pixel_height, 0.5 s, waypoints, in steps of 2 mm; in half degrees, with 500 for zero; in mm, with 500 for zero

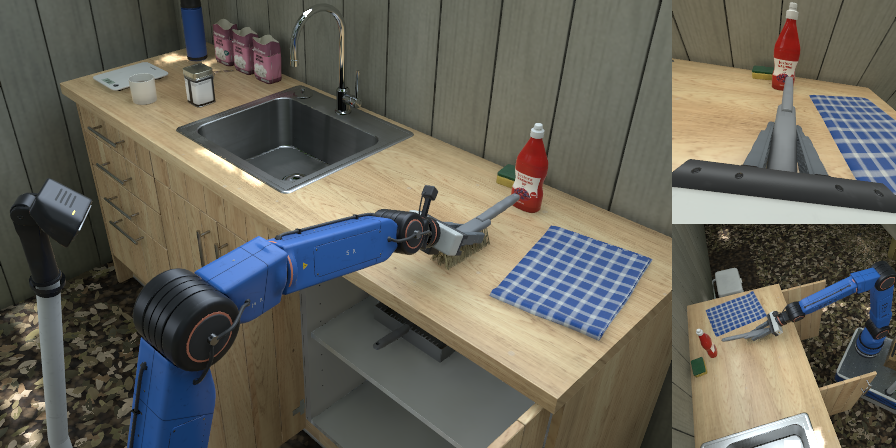R 294 875 1274, 67 44 60, 67 0 -74, 36. Camera 1824, -1 55 83, 100 1 0

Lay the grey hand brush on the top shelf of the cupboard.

R467217498500500500464
